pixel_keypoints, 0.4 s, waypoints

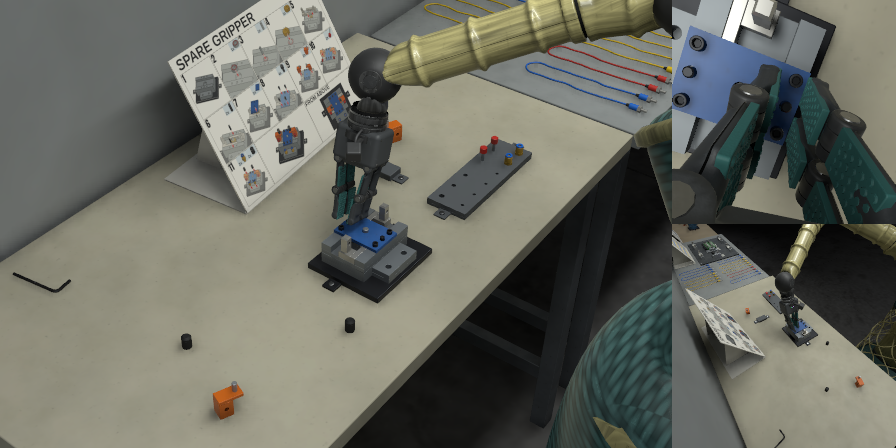R 25 -26 1745, -16 90 41, -84 -34 42, 17. Base. Camera 1164, 0 -78 -63

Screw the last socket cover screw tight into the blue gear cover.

R517375502532476506511480494
